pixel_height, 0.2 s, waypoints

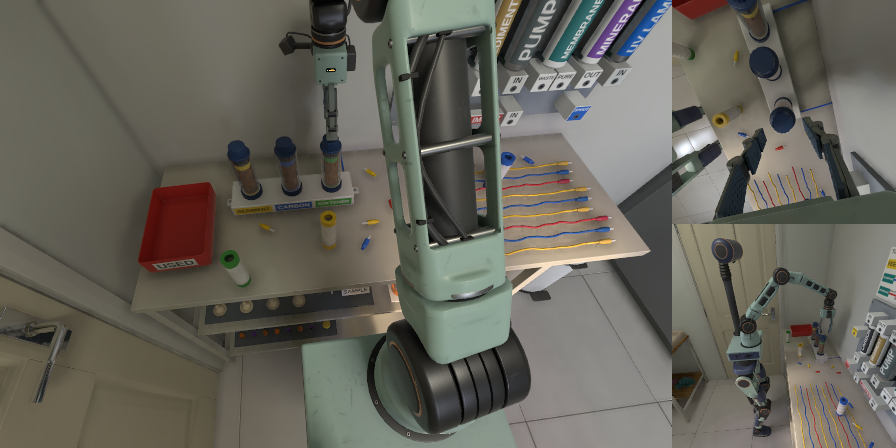R -13 477 597, 0 100 0, -9 0 100, 65. Base. Head -8 57. Camera 742, 0 84 55, 100 0 0

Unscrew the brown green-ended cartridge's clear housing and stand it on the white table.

R330126248500500500500 B500500500
